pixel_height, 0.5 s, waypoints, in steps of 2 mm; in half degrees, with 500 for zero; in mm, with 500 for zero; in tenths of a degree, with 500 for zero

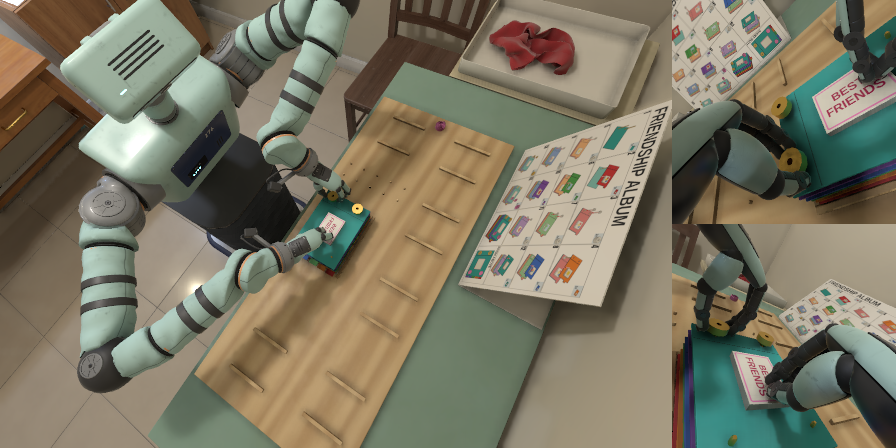R -118 685 240, 26 88 41, 89 -38 25, 0, tips 12 35 104, 19 42 105, 3 40 104. L -96 690 344, -2 100 0, -96 -2 27, 24, tips 13 -21 105, 18 -57 106, 3 -58 105. Base. Camera 1551, -12 93 36, 99 13 0

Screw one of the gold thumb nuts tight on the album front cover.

R322235432500500500500t500502499i499497499m500499500 L332195431500484498481t501489498i500510499m501504500 B500500500
